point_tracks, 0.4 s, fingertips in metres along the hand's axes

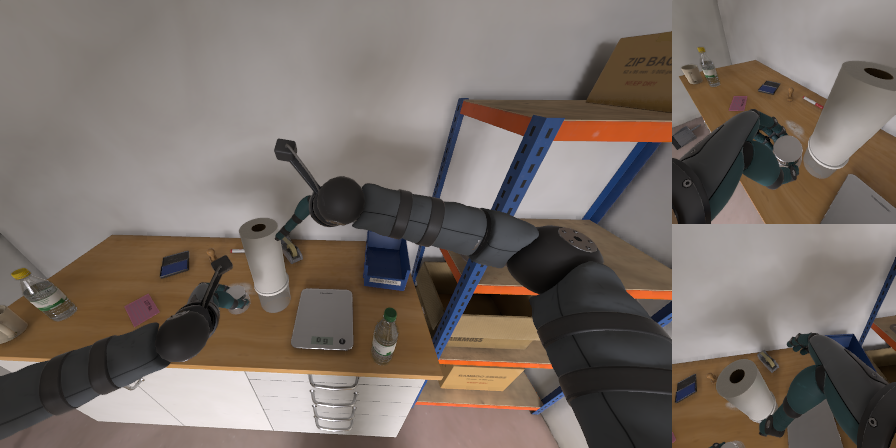R -86 -11 494, -64 44 64, 40 -52 75, 96, tips 15 -21 118, 21 114 120, 4 114 120, -13 115 117, -28 110 98. L -239 173 530, 30 31 90, 88 27 -39, 40, tips 15 -19 124, 21 -72 125, 4 -76 125, -12 -70 122, -28 -71 109. Camera 617, 0 -83 -56
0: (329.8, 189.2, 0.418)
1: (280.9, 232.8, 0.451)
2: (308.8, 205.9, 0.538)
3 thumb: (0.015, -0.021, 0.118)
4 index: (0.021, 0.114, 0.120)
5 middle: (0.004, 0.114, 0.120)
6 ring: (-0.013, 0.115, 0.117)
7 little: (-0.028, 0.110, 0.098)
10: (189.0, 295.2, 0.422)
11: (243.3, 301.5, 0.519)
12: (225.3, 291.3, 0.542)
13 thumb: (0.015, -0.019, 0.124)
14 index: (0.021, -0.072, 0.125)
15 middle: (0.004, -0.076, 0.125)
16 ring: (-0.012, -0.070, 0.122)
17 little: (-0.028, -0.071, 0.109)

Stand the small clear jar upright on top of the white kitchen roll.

0: (330.0, 189.0, 0.418)
1: (281.1, 232.6, 0.451)
2: (309.0, 205.7, 0.538)
7 little: (-0.028, 0.112, 0.096)
10: (158.2, 254.5, 0.382)
11: (221.1, 268.6, 0.481)
12: (207.2, 261.2, 0.499)
13 thumb: (0.015, -0.032, 0.122)
14 index: (0.021, -0.066, 0.124)
15 middle: (0.004, -0.069, 0.124)
16 ring: (-0.012, -0.069, 0.122)
